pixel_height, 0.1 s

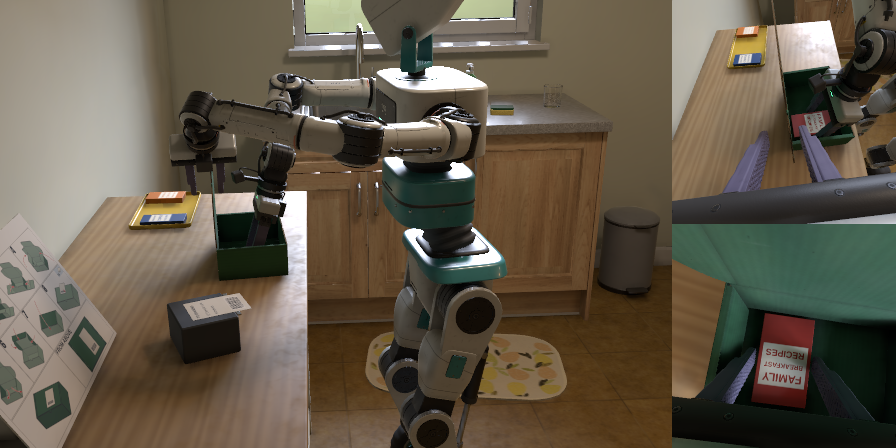R -220 707 1687, -31 95 -5, -17 0 99, 85. L -288 489 1567, -11 77 63, 99 0 17, 45. Base. Camera 727, -1 35 94, 100 2 0

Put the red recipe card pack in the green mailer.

R250257021500500500506 L206186237 B500500500
